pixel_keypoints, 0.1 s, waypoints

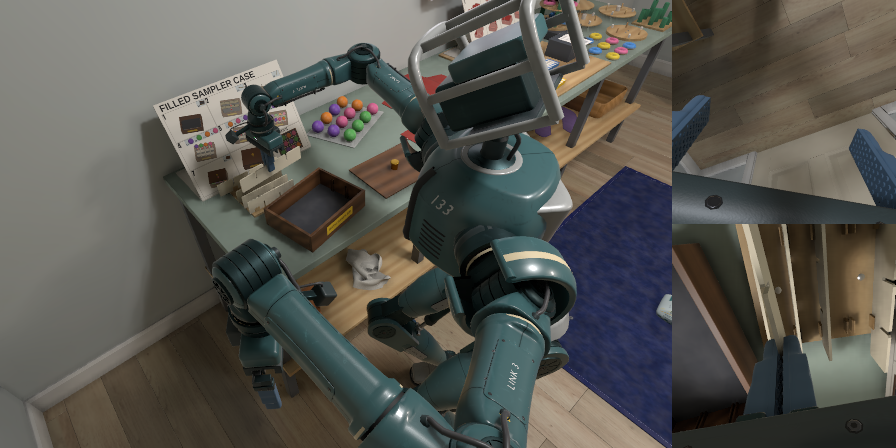R -189 -165 1191, 4 69 73, -69 -50 52, 2. L -90 201 614, 4 70 71, 6 71 -70, 110. Base. Camera 842, -4 -70 -71

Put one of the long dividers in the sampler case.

R435364490444420492441417488 L424635502436767501440643502 B500500500
